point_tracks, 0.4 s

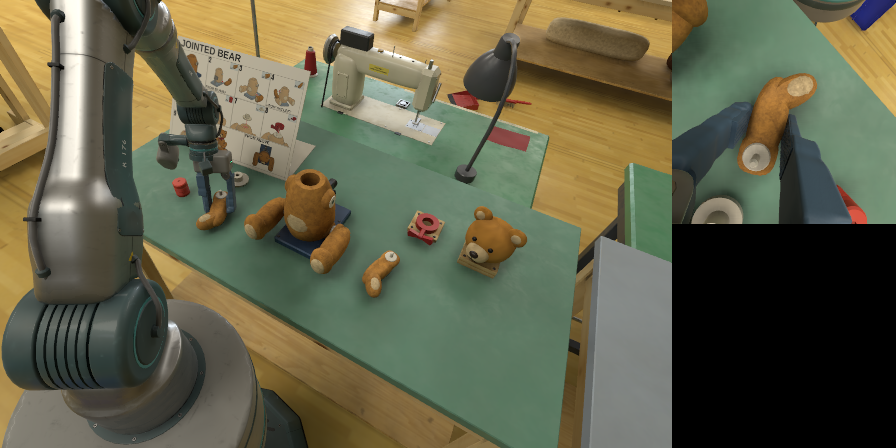R -320 -40 894, -5 89 45, -100 -2 -6, 40. Base. Camera 1551, 6 -65 -75
0: (204.7, 162.1, 0.840)
1: (222.3, 207.7, 0.896)
2: (198.4, 207.1, 0.892)
base: (0.000, 0.000, 0.000)

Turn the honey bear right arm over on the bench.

0: (222.9, 144.8, 0.821)
1: (232.1, 192.8, 0.879)
2: (209.5, 190.4, 0.867)
